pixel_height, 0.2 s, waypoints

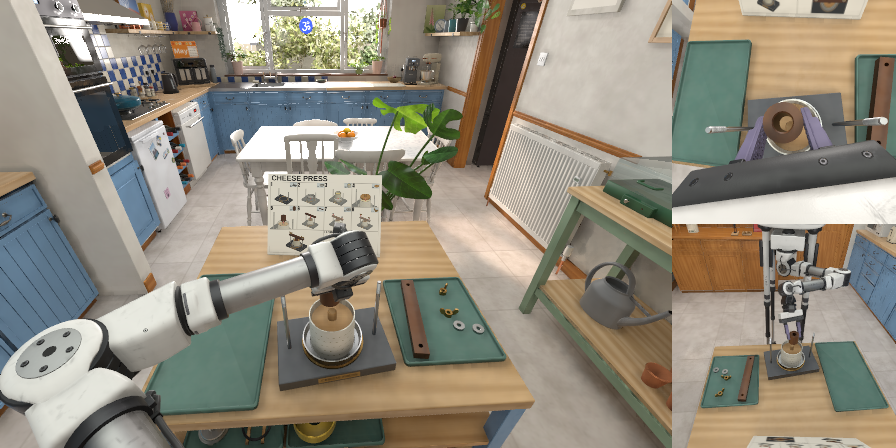R -14 474 485, -18 83 53, 95 0 32, 46. Base. Camera 691, 0 53 85, 100 0 0

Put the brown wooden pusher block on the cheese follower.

R332293198500500500491 B500500500
